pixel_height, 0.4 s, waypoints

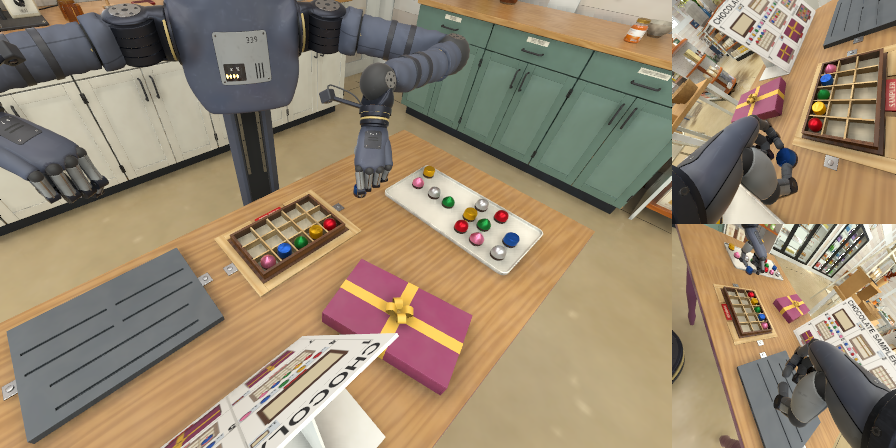R -371 335 364, 0 100 0, 98 0 -19, 0, tips 17 35 107, 18 58 108, 7 43 74, -10 40 66, -21 39 60. L 75 451 543, 0 100 0, 6 0 100, 13, tips 17 -27 107, 17 -66 108, 7 -44 67, -9 -41 59, -21 -41 53. Base. Camera 515, 3 72 69, 100 -4 0

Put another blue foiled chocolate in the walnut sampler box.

R083196179500500500501t500500500i500500500m500501500r500500499l500501499 L322199047500500500496t500498499i501503498m500500500r500500500l500500500 B500500500
